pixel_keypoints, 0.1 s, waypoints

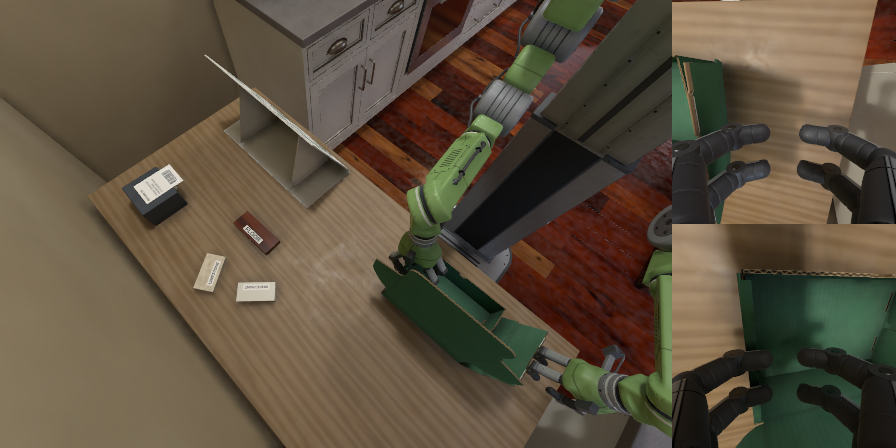R 201 126 765, 9 65 76, 74 46 -49, 20, tips 19 -16 128, 18 19 131, -18 19 130, -18 -19 131. L 453 332 661, -15 29 94, 72 69 -10, 24, tips 19 20 131, 18 -20 131, -18 -20 130, -18 20 131. Base. Camera 1625, 2 -41 -91

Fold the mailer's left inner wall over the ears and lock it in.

R583531509570566510585581505t500494506i500500500m500500500r500500500 L738715500698713500680688501t500500500i500499500m500499500r500500500 B500500500
